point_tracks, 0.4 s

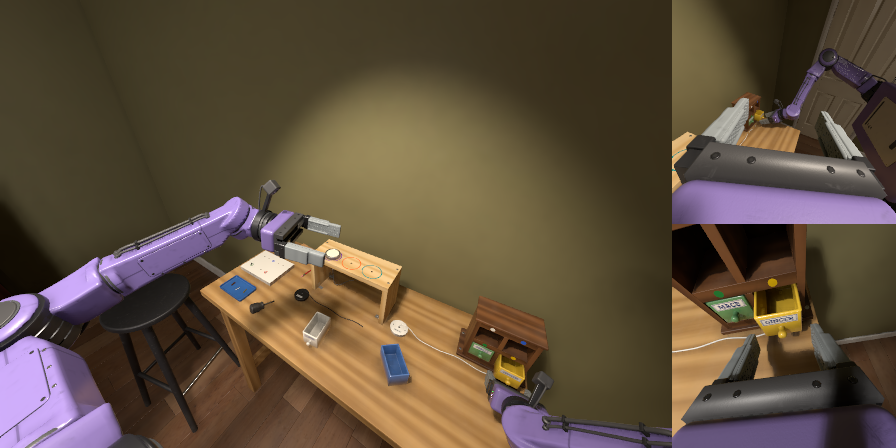R 447 424 583, 45 19 87, 83 28 -49, 72. L -17 39 451, 95 24 -20, -29 47 -84, 94. Base. Camera 1521, 0 -87 -49
0: (518.4, 411.1, 0.479)
1: (486.0, 375.2, 0.606)
2: (528.6, 397.6, 0.561)
10: (273.0, 227.5, 0.474)
11: (316.1, 259.3, 0.403)
12: (334.7, 228.4, 0.498)
base: (0.000, 0.000, 0.000)

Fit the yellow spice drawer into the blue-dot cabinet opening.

0: (518.9, 401.0, 0.491)
1: (487.0, 367.9, 0.618)
2: (528.8, 389.2, 0.573)
10: (273.0, 227.5, 0.474)
11: (316.2, 259.3, 0.403)
12: (334.7, 228.4, 0.498)
